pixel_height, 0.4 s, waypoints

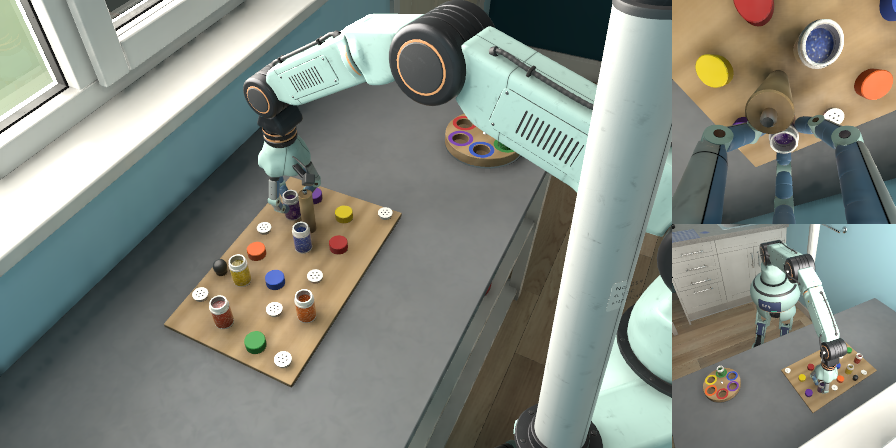R -139 799 842, 0 100 1, -100 0 -4, 30, tips 0 -23 147, 20 11 147, -20 11 147. Base. Camera 854, -5 72 69, 100 6 0

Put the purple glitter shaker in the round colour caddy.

R289193066500500500483t500511495i485492492m515492492 B500500500
